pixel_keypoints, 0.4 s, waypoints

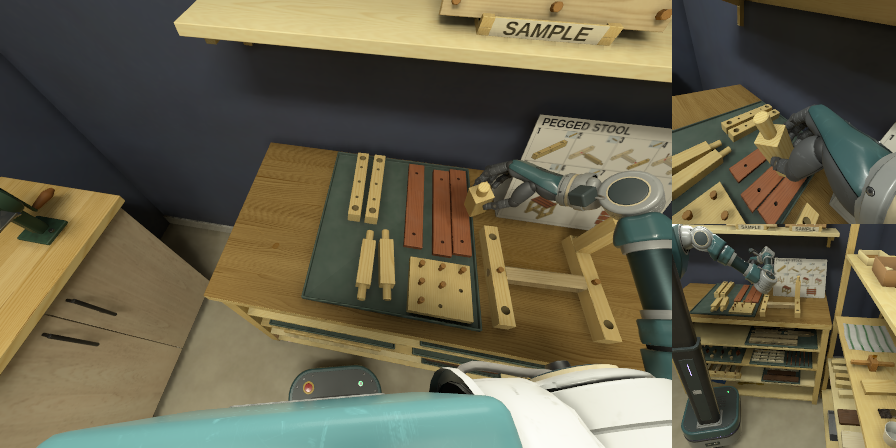R 328 -63 601, -48 38 79, -27 -92 28, 32, tips 16 24 124, 22 70 126, 4 71 125, -12 67 122, -28 66 109. Base. Head -4 59. Camera 1583, 0 -51 -86

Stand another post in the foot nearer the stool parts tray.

R770438607702475562698455565t502537485i499477492m500489496r501494498l500500500 B500500500
